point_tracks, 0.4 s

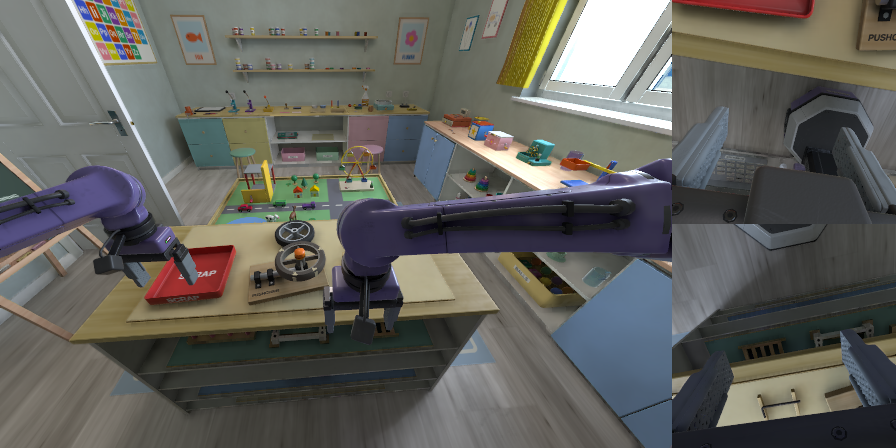R 42 174 404, 0 80 60, -100 3 -4, 94. L -366 117 486, 0 80 60, 100 -3 4, 94. Base. Camera 601, 0 -80 -60
0: (363.6, 275.9, 0.332)
1: (389.7, 318.2, 0.406)
2: (326.9, 321.3, 0.402)
10: (137.1, 234.3, 0.414)
11: (193.3, 275.8, 0.489)
12: (139.1, 278.0, 0.484)
base: (0.000, 0.000, 0.000)

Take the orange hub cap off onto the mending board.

base: (0.008, 0.000, 0.019)
